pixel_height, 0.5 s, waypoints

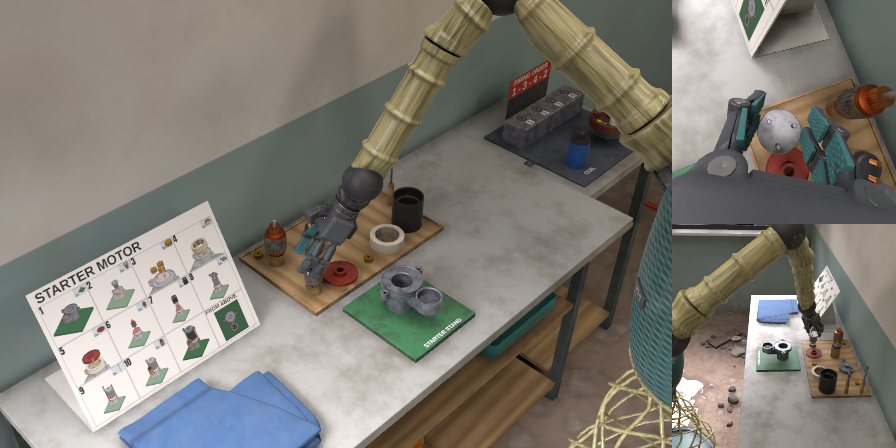R -64 1252 1453, -51 86 -8, -16 0 99, 57. Camera 1358, 0 62 78, 100 0 0

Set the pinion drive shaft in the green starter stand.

R318238170499500500489
